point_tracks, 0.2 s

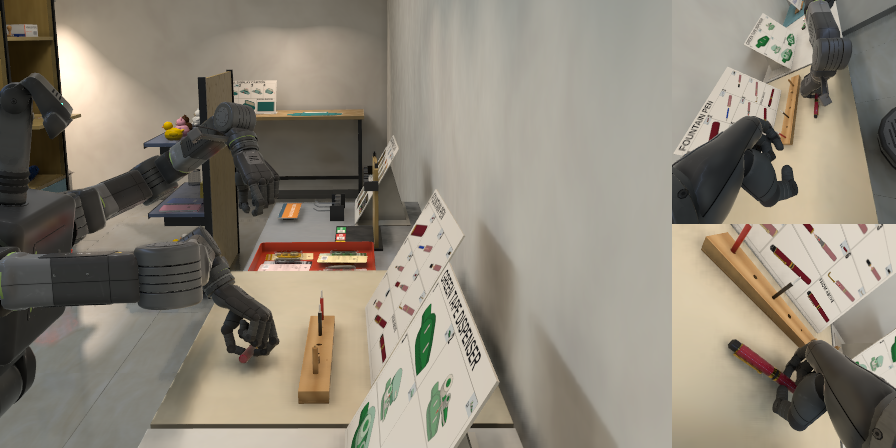R -156 246 1529, -3 100 -5, 99 2 -15, 4, tips 18 33 107, 18 58 107, 6 46 62, -10 43 56, -22 42 51. L -177 -16 1766, 1 98 22, -51 -18 84, 13, tips 17 -27 107, 18 -67 108, 6 -44 74, -10 -41 66, -22 -39 59. Base. Camera 582, -1 -98 -22
0: (251.4, 292.1, 1.535)
1: (242.8, 357.8, 1.531)
2: (255.5, 358.4, 1.527)
3: (0.018, 0.033, 0.107)
4: (0.018, 0.058, 0.107)
5: (0.006, 0.046, 0.062)
6: (-0.010, 0.043, 0.056)
7: (-0.022, 0.042, 0.051)
10: (249.1, 158.6, 1.740)
11: (247.8, 213.8, 1.780)
12: (254.5, 216.6, 1.752)
13: (0.017, -0.027, 0.107)
14: (0.018, -0.067, 0.108)
15: (0.006, -0.044, 0.074)
16: (-0.010, -0.041, 0.066)
17: (-0.022, -0.039, 0.059)
base: (0.000, 0.000, 0.000)

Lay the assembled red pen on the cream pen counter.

0: (251.6, 296.2, 1.539)
1: (243.7, 362.0, 1.532)
2: (254.4, 362.5, 1.529)
3: (0.019, 0.043, 0.102)
4: (0.020, 0.049, 0.102)
5: (0.007, 0.046, 0.062)
10: (249.0, 158.5, 1.739)
11: (247.7, 213.8, 1.779)
12: (254.4, 216.5, 1.751)
14: (0.017, -0.067, 0.107)
17: (-0.022, -0.040, 0.059)
